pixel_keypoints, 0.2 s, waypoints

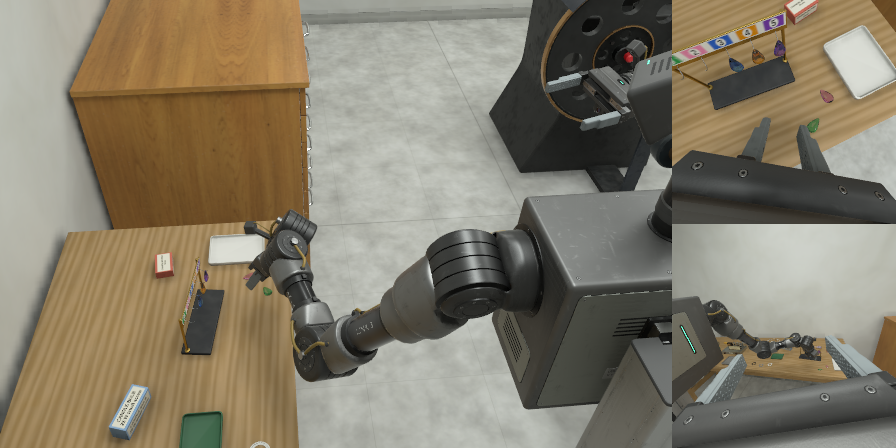R 447 -228 1177, -94 27 -20, -33 -72 61, 110. L -187 132 1460, -48 56 67, 53 -42 73, 38. Camera 1184, 1 -75 -67

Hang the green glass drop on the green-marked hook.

R783300500 L439536512433571512415588515
